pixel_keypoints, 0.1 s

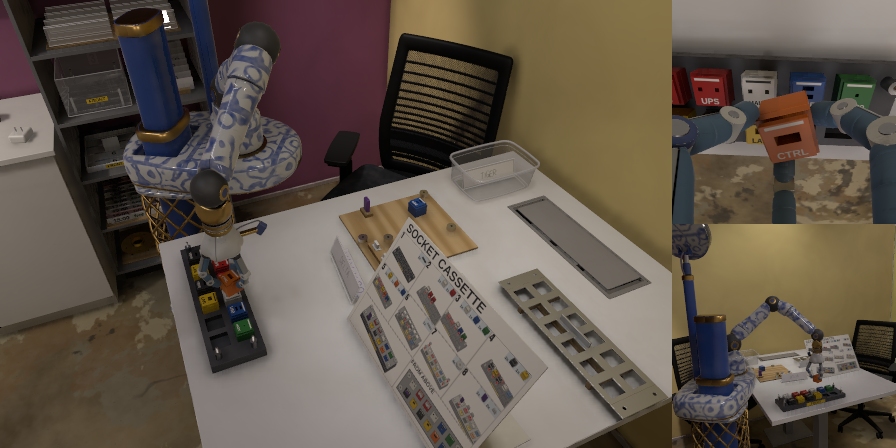R -241 121 1160, 2 75 66, -9 66 -75, 43, tips 0 -30 146, 26 15 146, -25 15 146. Base. Camera 962, -2 -77 -64

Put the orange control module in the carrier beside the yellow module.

R370546493384591488374614498t500513496i487491494m514491494 B500500500
